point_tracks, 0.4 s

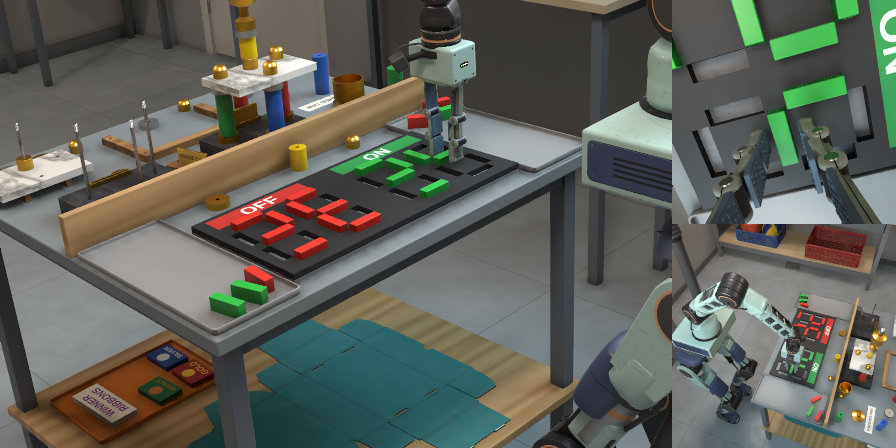R 184 -129 1870, 9 90 43, -67 -27 69, 30. Base. Camera 750, -8 -90 -43
0: (441.9, 77.3, 1.818)
1: (456.3, 149.0, 1.852)
2: (434.1, 142.3, 1.887)
base: (0.000, 0.000, 0.000)

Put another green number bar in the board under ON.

0: (441.3, 64.6, 1.813)
1: (455.6, 136.9, 1.848)
2: (433.5, 130.3, 1.883)
